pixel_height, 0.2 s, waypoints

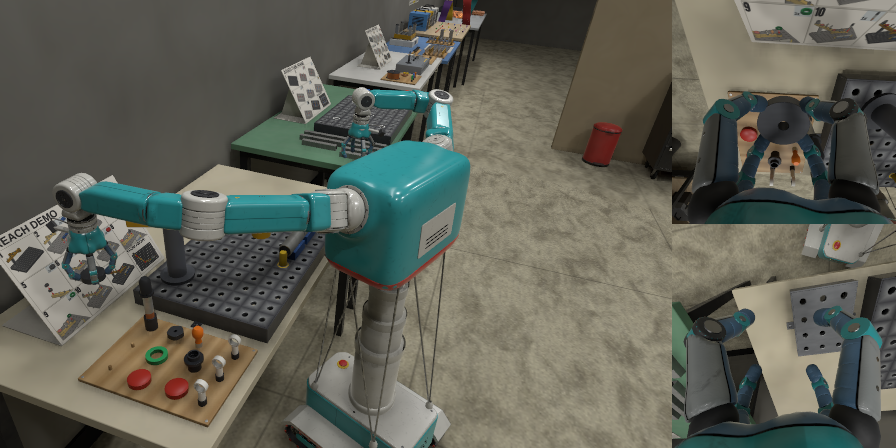R 131 688 1715, -1 100 0, -95 -1 -31, 80, tips 0 -47 123, 47 0 123, 0 47 123, -47 0 123. L -526 716 930, -2 100 1, -50 -1 87, 48, tips 0 30 123, 31 0 123, 0 -31 123, -30 0 123. Base. Camera 868, 4 50 86, 100 -7 0

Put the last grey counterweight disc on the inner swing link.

R356154180500500500499i501500500m500500500r500500500 L094249190500500500485t500485494i480500492m500519493r520500492
